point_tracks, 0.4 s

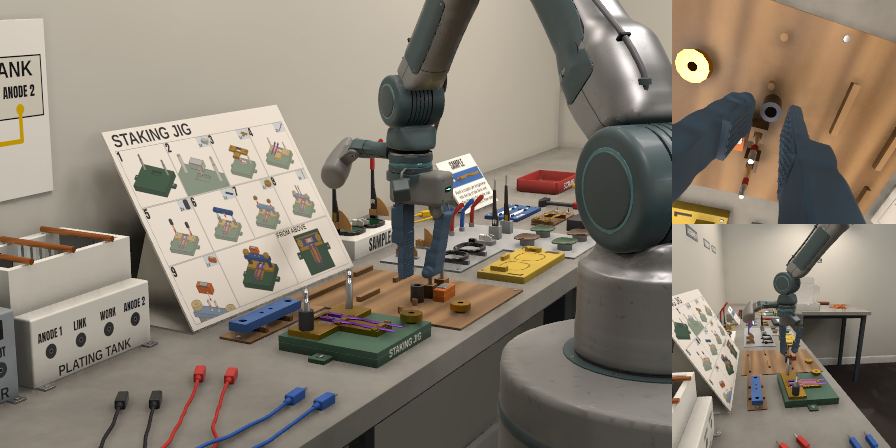R 108 67 1645, 1 98 21, -86 -10 51, 26. Base. Camera 454, -1 -98 -21
0: (409.4, 187.8, 1.621)
1: (422.6, 270.2, 1.634)
2: (394.9, 266.4, 1.657)
base: (0.000, 0.000, 0.000)

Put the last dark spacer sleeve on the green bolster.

0: (409.5, 203.9, 1.627)
1: (422.7, 285.8, 1.640)
2: (395.0, 281.8, 1.663)
